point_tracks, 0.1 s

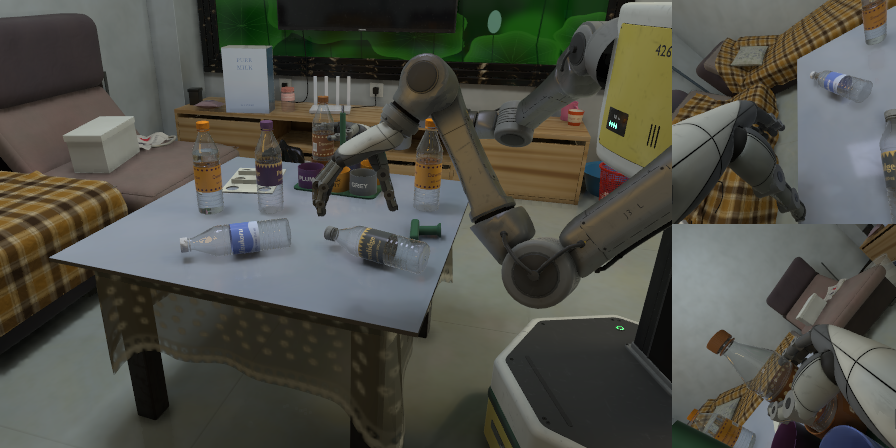R -36 -265 1575, -78 25 -57, -62 -31 72, 55, tips 13 15 134, 25 86 135, 7 87 135, -11 87 131. L 36 -35 919, 0 92 40, 100 -3 6, 104, tips 9 10 133, 25 -112 135, 6 -113 135, -11 -113 131. Base. Camera 1022, 0 -92 -40
0: (353.9, 127.2, 1.643)
1: (330.8, 135.8, 1.548)
2: (315.4, 130.9, 1.601)
3: (0.013, 0.015, 0.134)
4: (0.025, 0.086, 0.135)
5: (0.007, 0.087, 0.135)
6: (-0.011, 0.087, 0.131)
10: (357.0, 134.1, 0.870)
11: (391.7, 201.5, 0.922)
12: (320.3, 203.6, 0.915)
13: (0.009, 0.010, 0.133)
14: (0.025, -0.112, 0.135)
15: (0.006, -0.113, 0.135)
16: (-0.011, -0.113, 0.131)
base: (0.000, 0.000, 0.000)

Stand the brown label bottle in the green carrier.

0: (354.0, 128.7, 1.644)
1: (329.3, 136.9, 1.555)
2: (317.0, 133.0, 1.598)
3: (0.010, 0.032, 0.132)
4: (0.024, 0.077, 0.134)
5: (0.007, 0.083, 0.135)
6: (-0.011, 0.084, 0.131)
10: (357.1, 134.2, 0.870)
11: (391.7, 201.5, 0.922)
12: (320.3, 203.6, 0.915)
